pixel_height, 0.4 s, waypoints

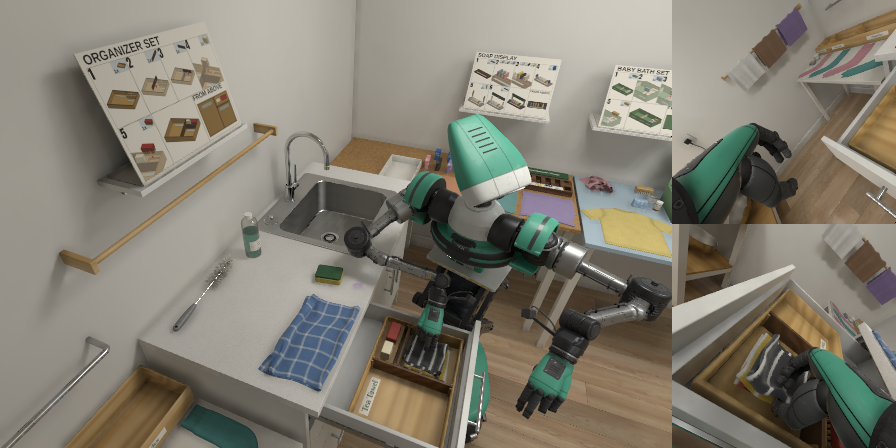R 333 1121 843, -4 100 -3, -38 -4 -92, 23, tips 15 28 124, 23 65 125, 6 66 126, -10 41 63, -21 39 59. L 458 881 494, -12 98 -13, 66 17 73, 29, tips 15 -25 124, 24 -69 125, 6 -70 125, -10 -40 66, -21 -39 60. Base. Camera 1164, 1 59 81, 100 -1 0

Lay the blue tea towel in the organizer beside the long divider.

R430340048t500500500i500500500m500500499r500500503l500500501 L526402283500500500501t500500500i500501500m500500500r500500499l500500500 B500500500
